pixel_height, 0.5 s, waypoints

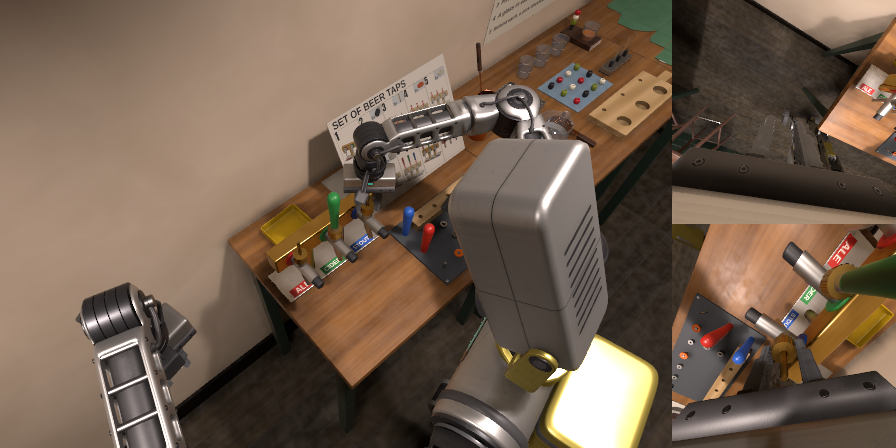R 52 866 649, 0 100 0, -100 0 0, 32. L -266 699 215, 0 100 0, 59 0 81, 26. Base. Camera 1052, -2 82 57, 100 3 0

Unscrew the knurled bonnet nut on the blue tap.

R366204186500374500468 L172369353 B500500500
